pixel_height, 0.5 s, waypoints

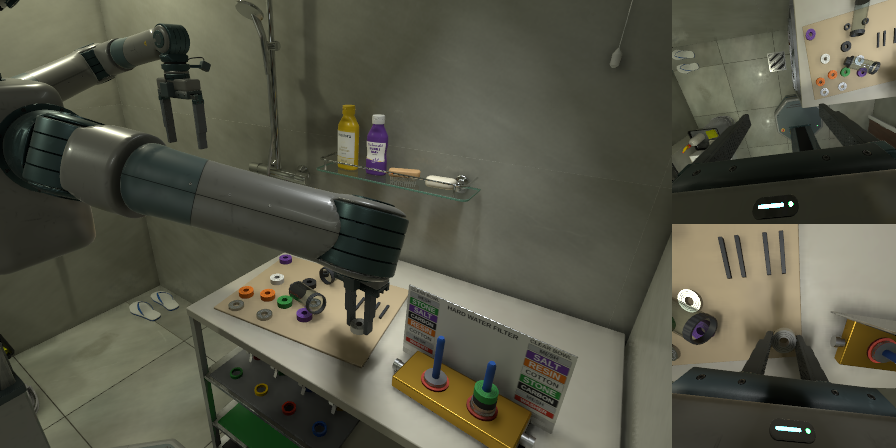R 62 610 759, 1 100 1, 75 0 -67, 42. L -419 233 1082, 0 100 0, 82 0 -57, 128. Base. Camera 678, 0 41 91, 100 -1 0

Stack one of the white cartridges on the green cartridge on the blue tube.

R392309159499500501494 L186140445500500500500 B500500500
